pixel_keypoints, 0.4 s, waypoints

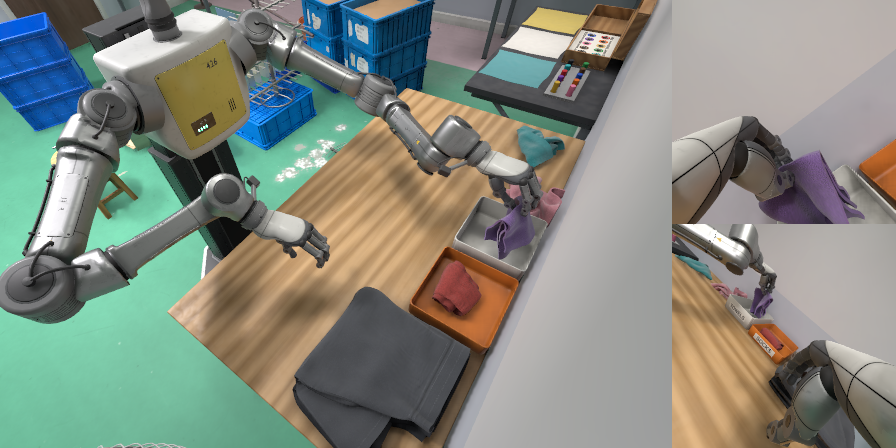R -66 68 798, 27 65 71, 92 5 -39, 61, tips 12 12 134, 25 89 135, 7 89 135, -11 90 131. L 431 -37 806, 47 76 44, -63 -5 77, 3, tips 18 -44 133, 26 -63 136, 7 -64 136, -11 -58 131. Base. Camera 1601, -7 -63 -78

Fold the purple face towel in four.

R452490501455539502487544499t500500500m500500500r500500500 L672384456675455463681456469t501487495i498509497m500505498r500500500 B500500500
